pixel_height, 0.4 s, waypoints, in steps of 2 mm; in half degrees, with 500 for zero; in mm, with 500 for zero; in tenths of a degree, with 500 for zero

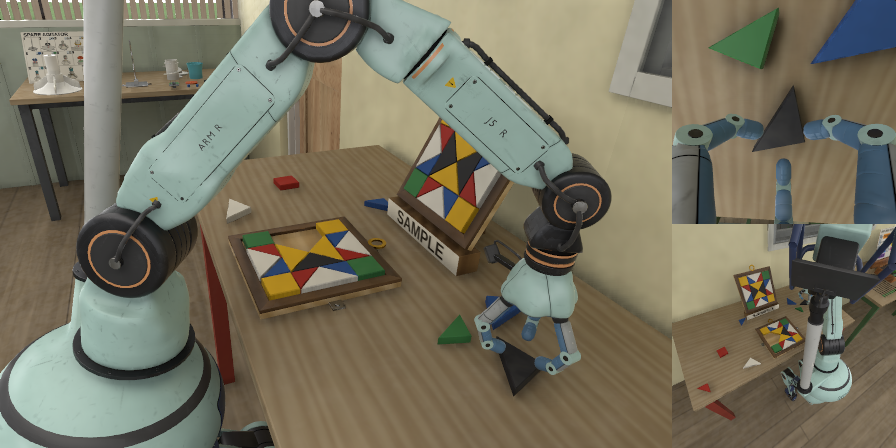R 277 469 509, -1 100 0, 100 1 -4, 49, tips 0 -33 133, 28 16 133, -28 16 133. Base. Camera 1323, 1 47 88, 100 -2 0

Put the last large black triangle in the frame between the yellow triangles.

R518367412500502498501t500500500i501500500m499500500 B500500500
